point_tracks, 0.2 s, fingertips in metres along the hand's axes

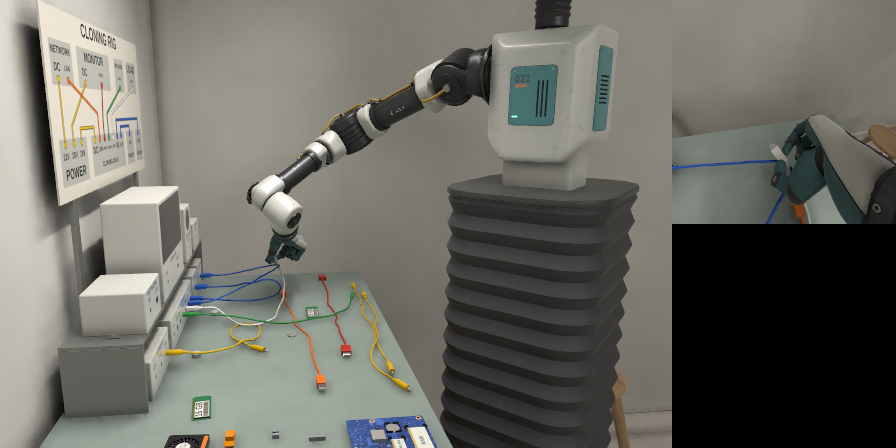R -160 101 1420, -40 81 42, 48 -21 85, 3, tips 19 32 108, 19 56 107, 6 45 63, -10 43 56, -22 42 51. Base. Camera 470, 0 -98 -21
0: (290.8, 224.4, 1.369)
1: (271.9, 262.5, 1.410)
2: (276.9, 260.1, 1.429)
3 thumb: (0.019, 0.032, 0.108)
4 index: (0.019, 0.056, 0.107)
5 middle: (0.006, 0.045, 0.063)
6 ring: (-0.010, 0.043, 0.056)
7 little: (-0.022, 0.042, 0.051)
base: (0.000, 0.000, 0.000)

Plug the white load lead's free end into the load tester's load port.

0: (272.9, 215.9, 1.374)
1: (252.6, 254.2, 1.409)
2: (256.3, 252.1, 1.428)
3 thumb: (0.018, 0.044, 0.101)
4 index: (0.020, 0.048, 0.104)
5 middle: (0.006, 0.045, 0.062)
6 ring: (-0.011, 0.042, 0.056)
7 little: (-0.021, 0.041, 0.051)
